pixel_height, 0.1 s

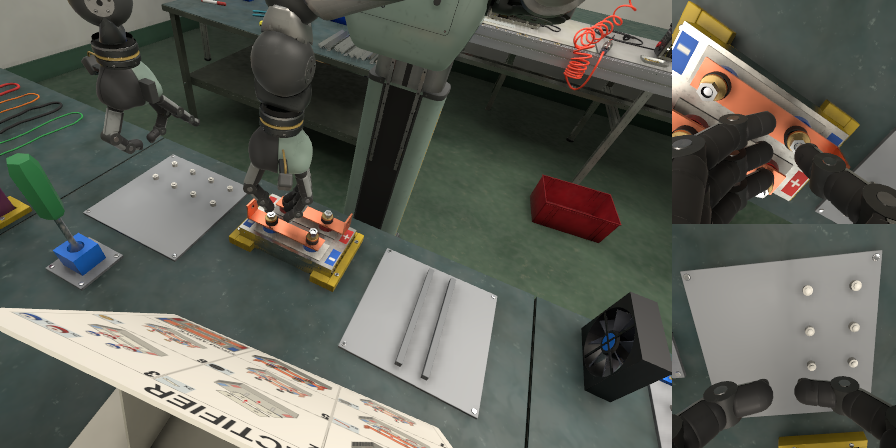R -298 390 535, 0 100 -1, 45 1 89, 13, tips 0 -16 129, 23 102 129, 0 14 130, -23 101 130. L -47 406 427, -2 100 -1, -100 -2 -9, 14, tips 0 17 145, 23 -15 146, 0 -15 147, -23 -14 146. Base. Camera 517, 9 72 69, 99 -12 0

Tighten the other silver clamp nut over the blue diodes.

R145144127500500500499t500501499i500500500m500500500r500501499 L285205111500443500499t500500500i500500500m500500500r500501500 B500500500
